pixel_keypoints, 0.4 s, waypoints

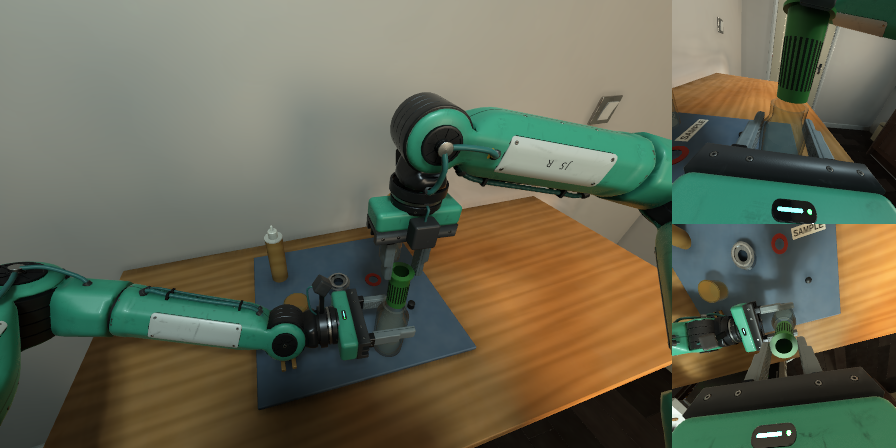R 102 68 419, 1 80 59, 99 -11 13, 39. L 118 167 496, 99 -8 15, 17 59 -79, 57. Camera 531, 0 -80 -60

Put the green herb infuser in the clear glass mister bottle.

R576475517547574515579567513 L499649502570661508557613496
